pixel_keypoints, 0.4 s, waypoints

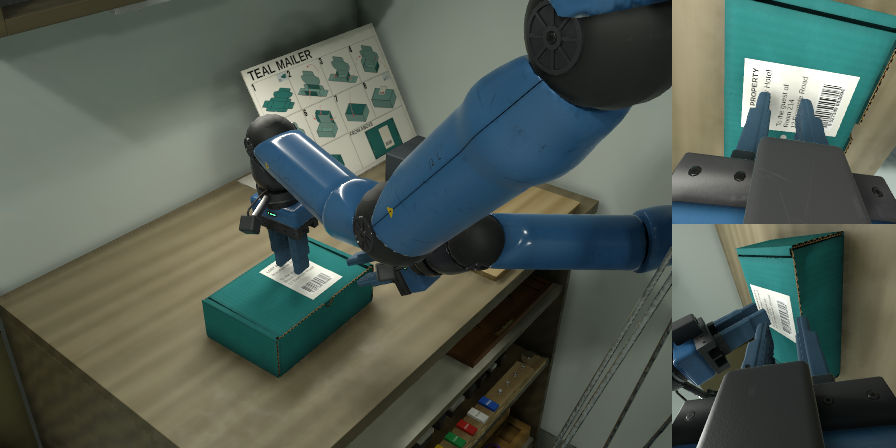R 41 69 1128, -64 21 74, 45 88 14, 26. L -71 59 1186, 10 81 58, 78 30 -55, 28. Base. Camera 774, -1 -85 -53

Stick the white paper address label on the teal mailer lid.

R616461513545465518586553510 L463477486484577487462561487 B500500500
